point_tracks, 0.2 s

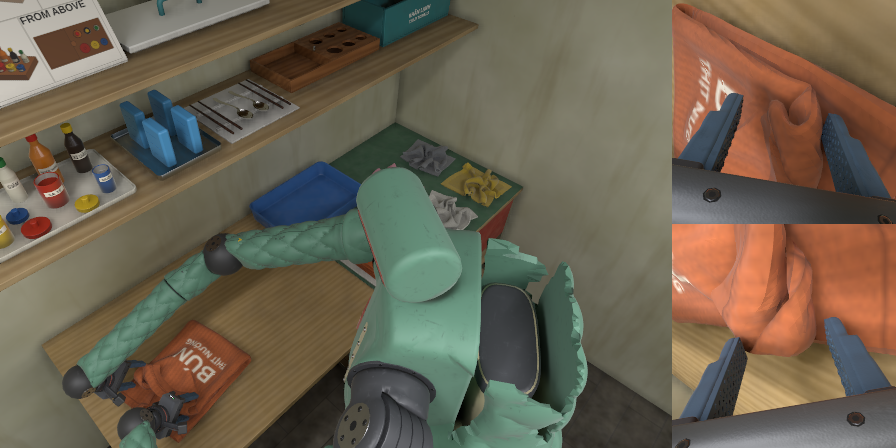R -610 458 1503, 33 19 93, -43 90 -4, 60. L -426 530 1429, 35 12 93, -39 92 3, 60. Base. Camera 1440, 0 -71 -71
0: (105.0, 377.1, 1.392)
1: (140.7, 361.3, 1.504)
2: (129.0, 385.2, 1.501)
10: (159.4, 416.2, 1.317)
11: (182.5, 418.6, 1.430)
12: (193.1, 393.5, 1.427)
base: (0.000, 0.000, 0.000)

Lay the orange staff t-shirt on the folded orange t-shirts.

0: (106.2, 374.4, 1.392)
1: (142.0, 358.4, 1.504)
2: (130.0, 383.1, 1.501)
10: (160.4, 413.7, 1.317)
11: (183.3, 416.3, 1.429)
12: (194.0, 391.2, 1.427)
base: (0.000, 0.000, -0.001)
